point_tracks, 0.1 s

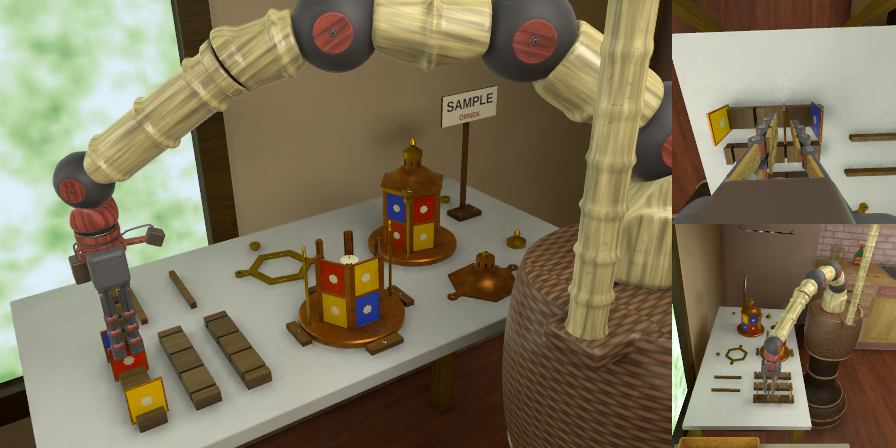R -340 187 998, 5 90 44, -51 -36 78, 21. Base. Camera 1444, -5 -90 -43
0: (107.4, 275.0, 0.945)
1: (126.3, 345.7, 0.982)
2: (120.2, 332.8, 1.014)
base: (0.000, 0.000, 0.000)

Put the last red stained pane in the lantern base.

0: (108.9, 276.0, 0.947)
1: (127.2, 346.6, 0.984)
2: (121.1, 333.7, 1.016)
